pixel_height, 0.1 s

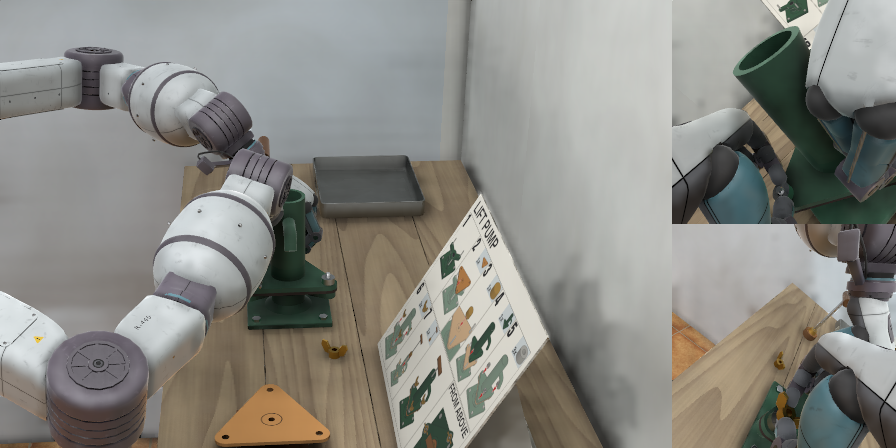R -127 859 1622, 7 100 5, -14 -4 99, 4, tips 24 40 133, 27 73 135, 9 54 82. L -72 874 1739, 3 100 0, -98 3 20, 6, tips 24 -36 133, 27 -72 136, 9 -54 84. Base. Camera 944, 0 43 90, 100 -1 0

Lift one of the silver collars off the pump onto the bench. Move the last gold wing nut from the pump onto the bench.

R251266100500500500496t501503499i501497498m500501498 L287241087500500500496t501498499i501504498m500500497 B500500500
